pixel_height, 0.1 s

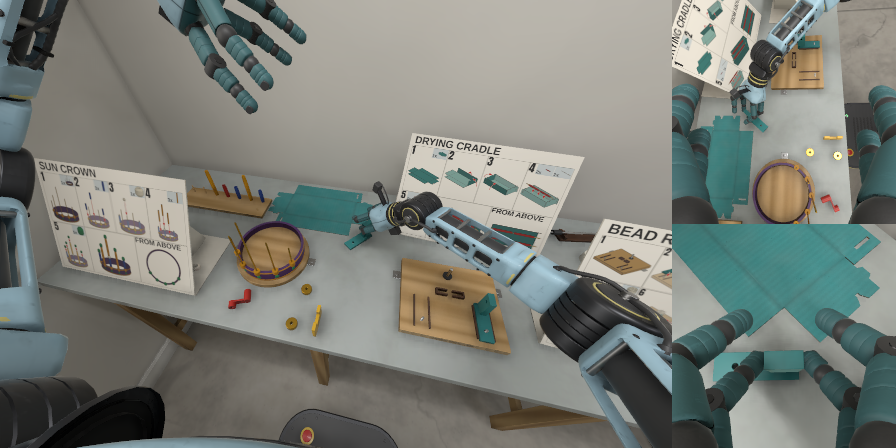R 89 522 499, -43 71 56, 80 1 60, 42, tips 19 -29 131, 19 29 131, -19 21 134, -19 -21 134. L -76 87 346, 73 68 -7, -19 11 -98, 112, tips 19 66 131, 19 -66 131, -19 -66 131, -19 66 131. Base. Camera 596, 0 74 68, 100 0 0

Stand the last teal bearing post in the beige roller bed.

R365218074500500500499t500500500i500500500m500485496r500514496 L273064509500500500500 B500500500
